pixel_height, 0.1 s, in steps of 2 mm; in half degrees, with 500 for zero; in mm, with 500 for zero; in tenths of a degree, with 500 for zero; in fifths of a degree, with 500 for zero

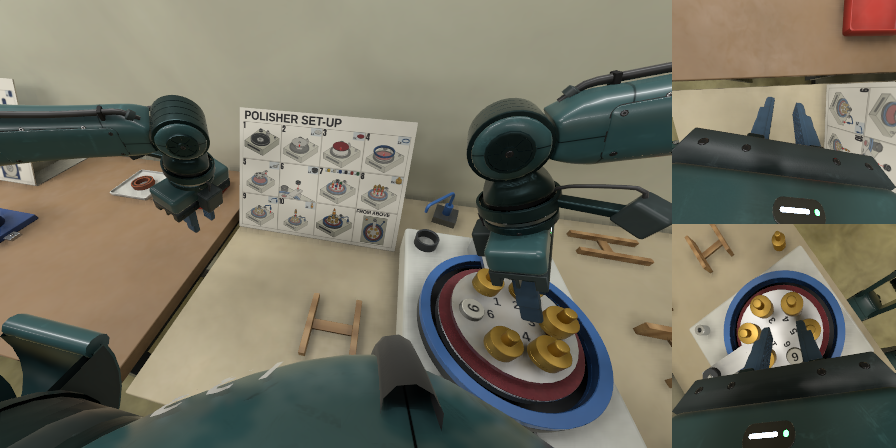R 246 282 152, 43 85 -30, -57 0 -82, 34. L -262 333 345, -30 94 17, 46 -1 89, 27. Base. Head 12 45. Camera 1266, 0 71 71, 100 0 0

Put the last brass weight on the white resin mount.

R569294491500517500500 L200218467 B500500500
